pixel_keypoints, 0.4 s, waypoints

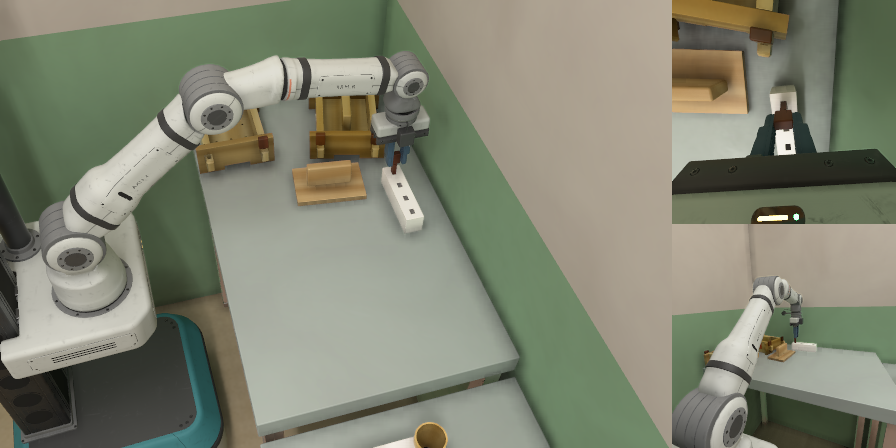R 129 -140 1502, -2 64 77, 96 -20 19, 20. Base. Camera 1152, 3 -64 -77

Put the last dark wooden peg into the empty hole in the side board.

R534310476526377479534374477 B500500500
